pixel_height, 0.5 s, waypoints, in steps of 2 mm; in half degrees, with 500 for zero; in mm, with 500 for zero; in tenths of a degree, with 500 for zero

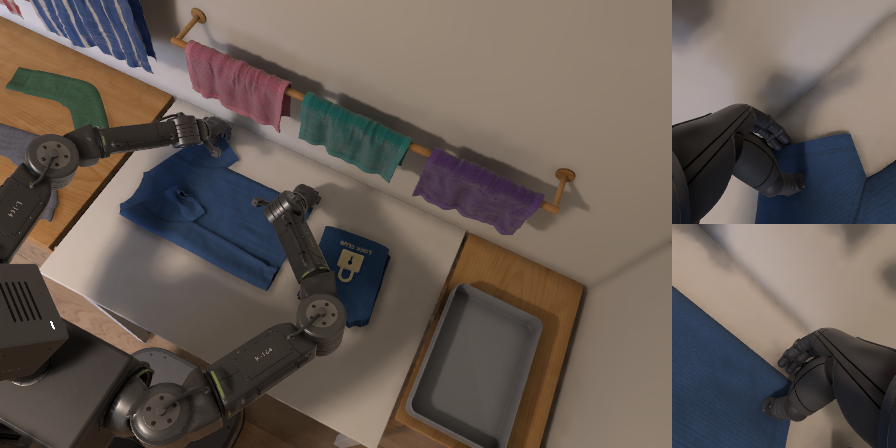R -3 1185 605, 2 100 3, 44 -4 90, 39, tips 13 14 104, 18 65 105, 3 66 105, -10 65 102, -23 68 92. L -226 1185 792, 2 100 3, -44 4 -90, 39, tips 12 -14 104, 18 -65 105, 3 -66 105, -10 -66 102, -23 -68 92. Base. Camera 1999, 7 90 43, 100 -8 0

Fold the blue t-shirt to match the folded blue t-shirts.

R299207405500500500483t500509499i500494500m500495499r500493500l500493500 L220144405500500500461t502472493i500516497m500510498r500508500l500507500 B500500500
